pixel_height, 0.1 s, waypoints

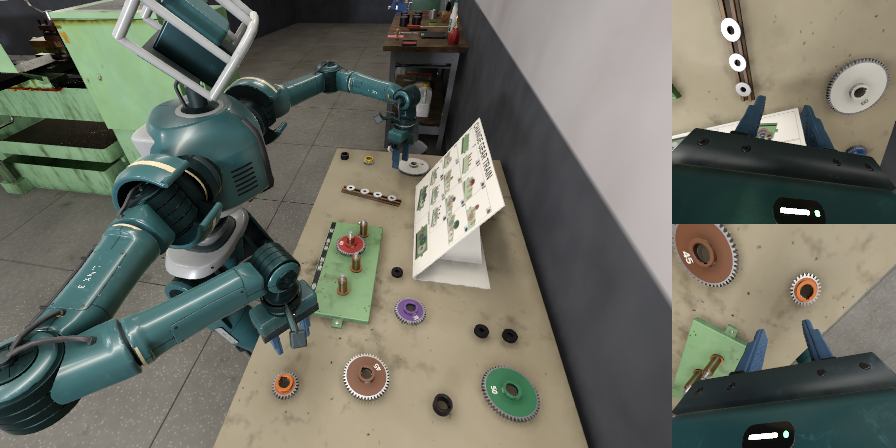R -104 591 339, 0 100 0, -80 1 -60, 50. L 196 575 965, 0 100 0, 63 0 77, 50. Base. Camera 687, -2 66 75, 100 3 0

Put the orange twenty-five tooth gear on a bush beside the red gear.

R282362076499500501500 L400160112500500500500 B500500500
